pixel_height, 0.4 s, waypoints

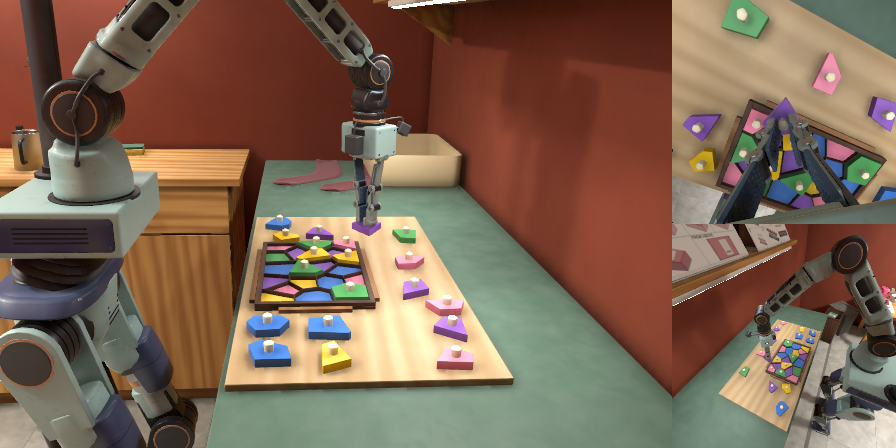R 69 367 1139, 1 100 0, 69 -1 -72, 14. Base. Camera 477, 1 32 95, 100 -2 0

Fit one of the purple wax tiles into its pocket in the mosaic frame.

R347216112500581500495 B500500500
